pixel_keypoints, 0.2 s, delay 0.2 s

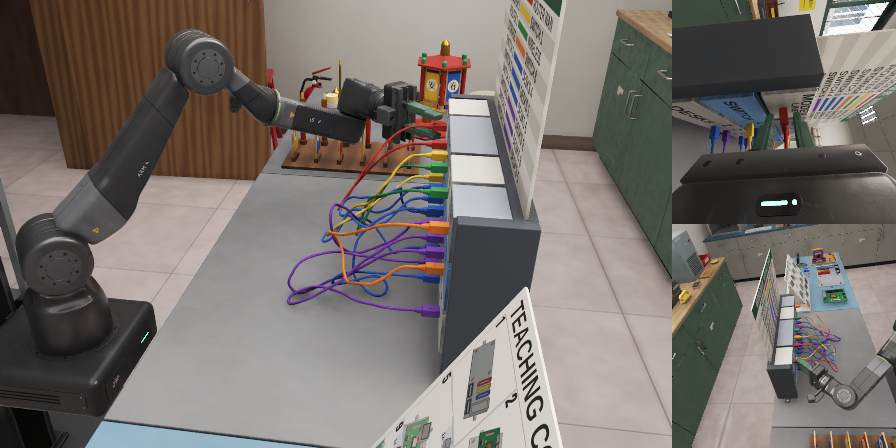R 183 -184 1139, 60 38 -70, 0 -88 -48, 26. Base. Camera 591, 0 -88 -48

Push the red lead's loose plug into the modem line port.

R551326505592366505594331505 B500500500
